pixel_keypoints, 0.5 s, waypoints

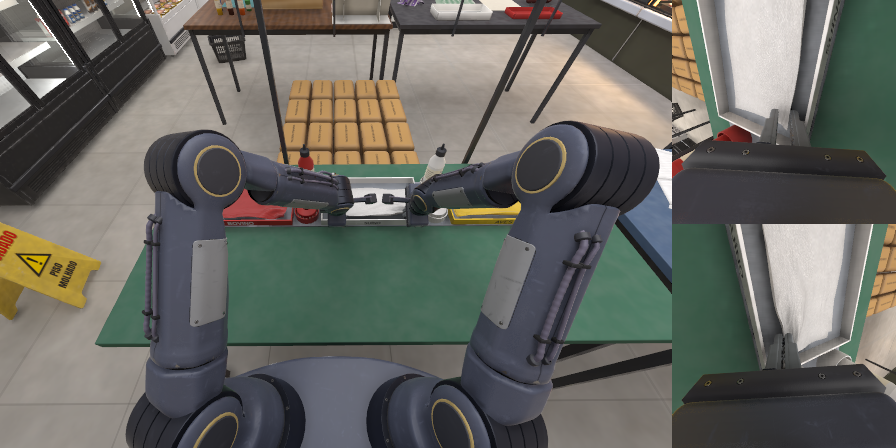R 215 -35 820, -1 14 99, -1 -99 14, 2. L 2 -35 819, 0 14 99, 1 99 -14, 16. Base. Head 0 52. Camera 648, 0 -61 -79

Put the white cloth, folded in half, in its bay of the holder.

R582468492569490492569472494 L500469493500492493500471495 B500500500 E499500
